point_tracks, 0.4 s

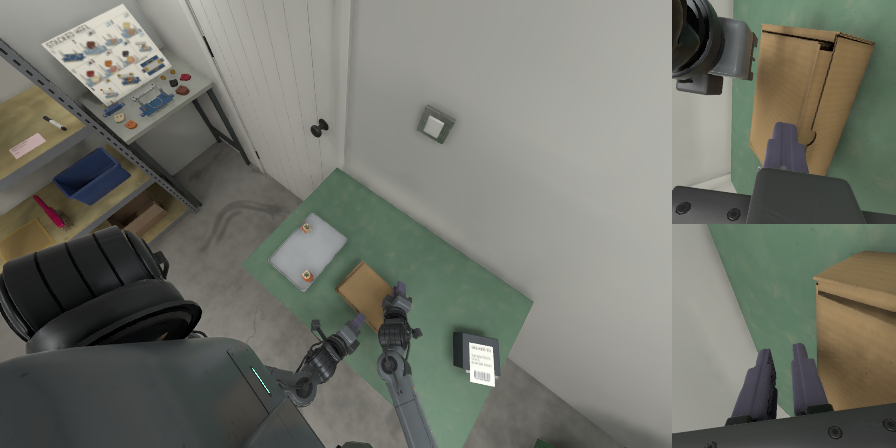R 222 225 865, 30 -43 85, -42 74 52, 19. L 80 311 810, 58 -31 75, -41 69 60, 0. Base. Camera 986, 0 -39 -92
0: (395.1, 312.3, 0.763)
1: (401.3, 283.6, 0.855)
2: (395.2, 290.3, 0.875)
10: (338.4, 341.8, 0.720)
11: (358.0, 318.8, 0.816)
12: (360.8, 316.0, 0.804)
base: (0.000, 0.000, 0.000)

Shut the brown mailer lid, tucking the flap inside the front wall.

0: (404.1, 350.5, 0.719)
1: (410.3, 311.8, 0.797)
2: (402.9, 319.0, 0.828)
10: (346.7, 324.2, 0.724)
11: (360.0, 308.3, 0.833)
12: (363.5, 304.7, 0.825)
